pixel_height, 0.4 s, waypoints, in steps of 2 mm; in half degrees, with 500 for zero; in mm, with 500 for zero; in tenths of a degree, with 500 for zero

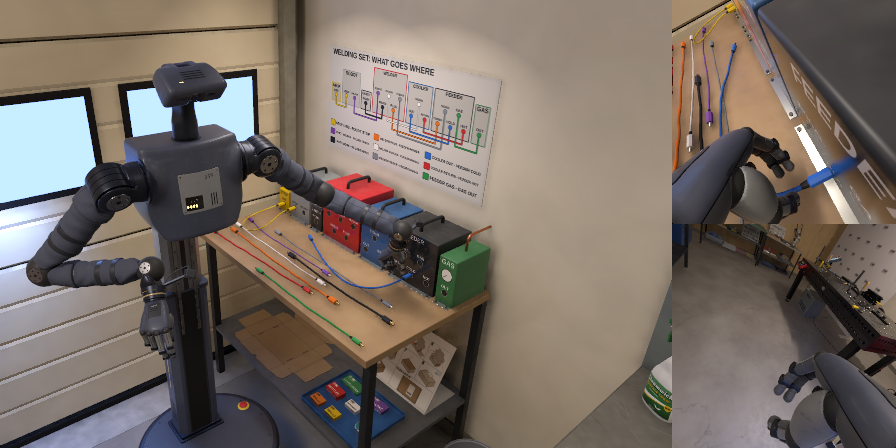R -412 954 1157, 18 98 -6, 14 -9 -99, 23, tips 15 28 124, 24 66 125, 6 66 125, -10 40 66, -21 39 59. L 262 1040 1739, 34 94 -5, 62 -26 -74, 23, tips 15 -28 124, 24 -66 126, 6 -66 125, -10 -40 66, -22 -40 59. Base. Camera 1938, 1 44 90, 100 -3 0

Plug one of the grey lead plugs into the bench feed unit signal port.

R170349492500500500501t500499500i500500500m500500500l500500499 L391271452500500500501t500500500i500499500m500500500r500500499l501501501 B500500500
